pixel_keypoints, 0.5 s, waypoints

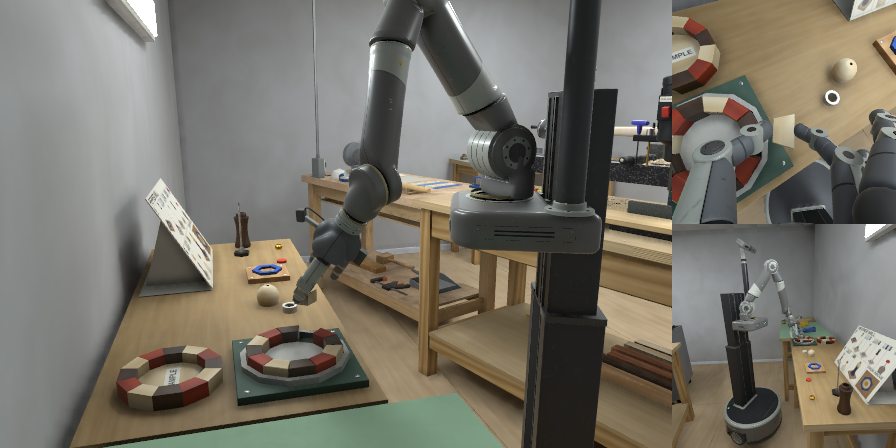R -64 136 1096, -50 76 42, 32 -30 90, 27, tips 0 -27 176, 30 113 166, 0 23 178, -30 113 166. Base. Camera 1366, -2 -97 -22

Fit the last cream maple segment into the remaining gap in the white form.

R502561462471632467476621456t500502499i500500500m500498500r500500500 B500500500
